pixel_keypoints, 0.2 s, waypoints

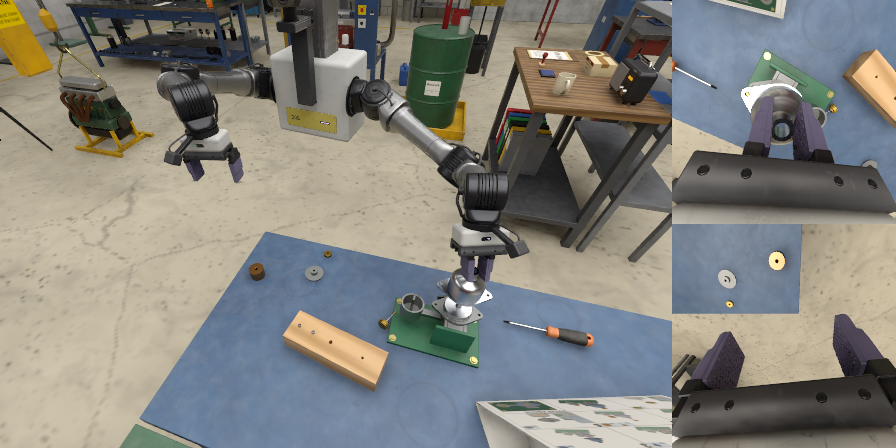R -286 -121 756, 7 77 64, -98 -5 17, 94. L 291 102 654, 4 95 31, -100 5 -2, 23. Base. Camera 787, -2 -72 -69

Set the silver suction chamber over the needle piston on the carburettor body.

R365353500 L643495509629576509646575508 B500500500
